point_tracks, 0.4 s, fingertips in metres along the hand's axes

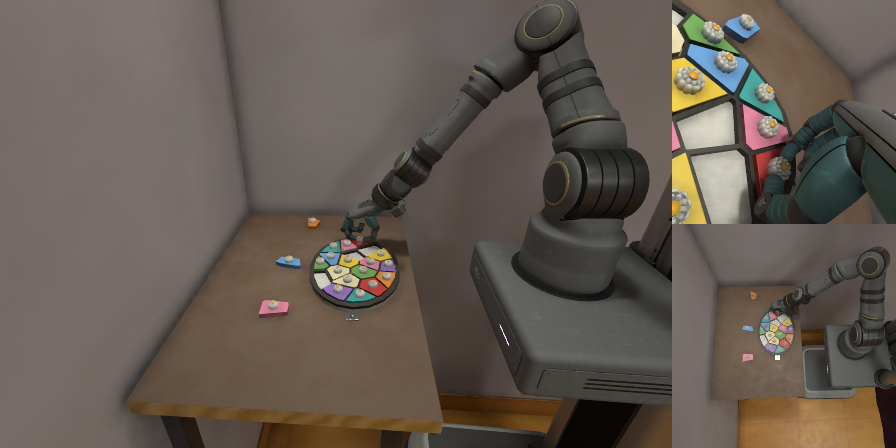R 56 41 827, 1 88 47, -94 -15 30, 8, tips 15 24 90, 15 52 92, 6 37 58. Base. Camera 1289, -1 -88 -47
0: (359.5, 193.9, 0.771)
1: (363.9, 241.2, 0.823)
2: (352.7, 239.4, 0.831)
3 thumb: (0.015, 0.024, 0.090)
4 index: (0.015, 0.052, 0.092)
5 middle: (0.006, 0.037, 0.058)
base: (0.000, 0.000, 0.000)

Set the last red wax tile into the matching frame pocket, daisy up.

0: (355.9, 182.9, 0.768)
1: (362.5, 231.5, 0.818)
2: (347.4, 229.0, 0.830)
3 thumb: (0.014, 0.018, 0.090)
4 index: (0.014, 0.060, 0.092)
5 middle: (0.006, 0.037, 0.061)
